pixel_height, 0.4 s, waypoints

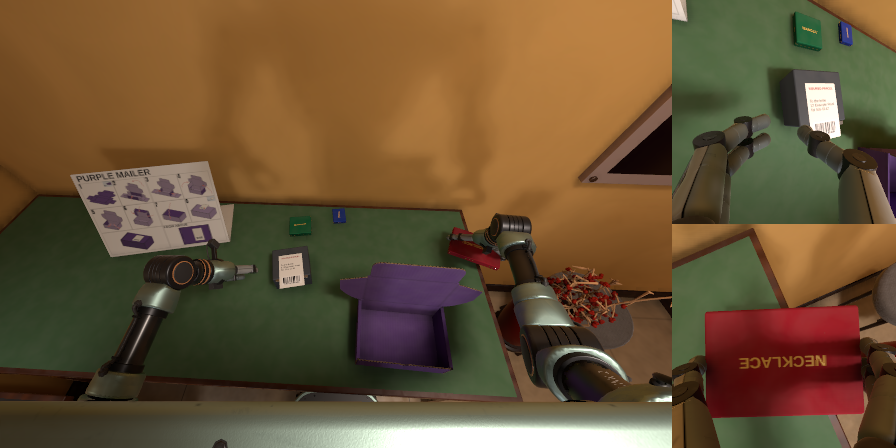R 474 743 462, 15 93 34, 92 0 -40, 126, tips 0 -88 137, 12 84 139, -12 86 139. L -259 675 335, 34 84 42, 93 -37 -1, 29, tips 0 23 145, 12 -23 146, -12 -22 146. Base. Head 0 53. Camera 817, 0 80 60, 100 0 0

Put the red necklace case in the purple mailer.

R474246075500500500500t500525510i500485506m500477509 L245271142500500500499t500499500i500500500m500500500 B511605364
